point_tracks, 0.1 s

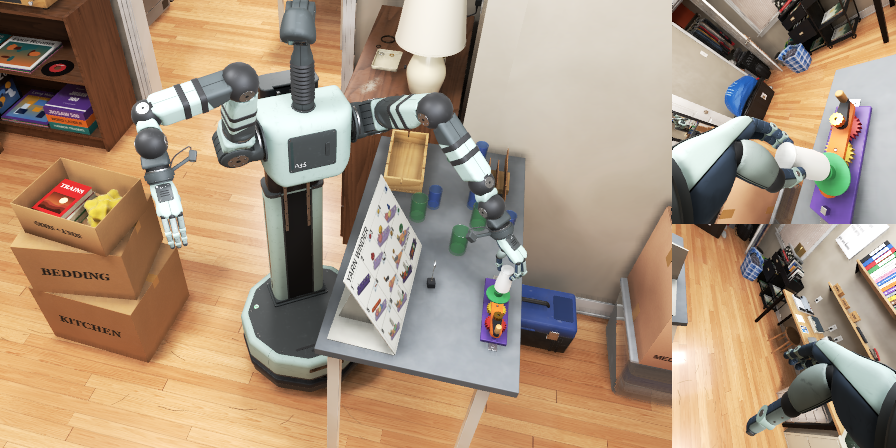R -363 9 1364, -1 70 71, 35 67 -66, 81, tips 13 -10 103, 18 89 104, 3 90 105, -11 90 102. L 471 132 1623, 0 71 71, -72 -49 49, 29, tips 12 -18 104, 20 -59 105, 5 -60 105, -8 -36 47. Base. Camera 1382, 1 -71 -71
0: (168.1, 188.1, 1.279)
1: (174.1, 212.6, 1.397)
2: (181.6, 241.9, 1.331)
3: (0.013, -0.010, 0.103)
4: (0.018, 0.089, 0.104)
5: (0.003, 0.090, 0.105)
6: (-0.011, 0.090, 0.102)
10: (515.5, 241.1, 1.538)
11: (498.5, 266.3, 1.635)
12: (513.7, 275.6, 1.612)
13: (0.012, -0.018, 0.104)
14: (0.020, -0.059, 0.105)
15: (0.005, -0.060, 0.105)
16: (-0.008, -0.036, 0.047)
base: (0.000, 0.000, 0.000)

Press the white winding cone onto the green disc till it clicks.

0: (168.0, 187.7, 1.279)
1: (174.1, 212.2, 1.397)
2: (181.6, 241.5, 1.331)
10: (514.3, 243.2, 1.544)
11: (499.7, 269.8, 1.637)
12: (510.2, 276.2, 1.620)
13: (0.015, -0.045, 0.095)
14: (0.019, -0.047, 0.102)
15: (0.004, -0.046, 0.100)
